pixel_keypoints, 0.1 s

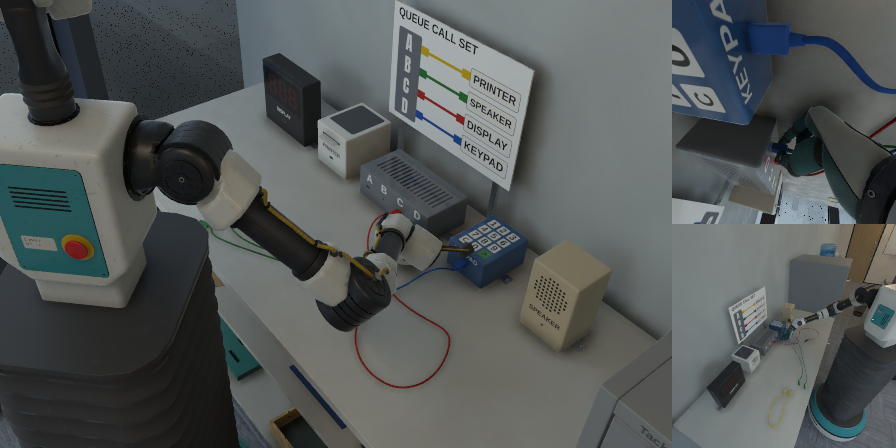R 176 11 1639, 0 -62 78, -7 78 62, 0, tips 11 38 123, 15 59 127, 7 45 63, -10 43 56, -22 42 51. Base. Camera 1119, 0 -76 -65

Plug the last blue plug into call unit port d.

R578558500574498499573512501t499496500i500504500m500500500r500500500l500500500 B500500500
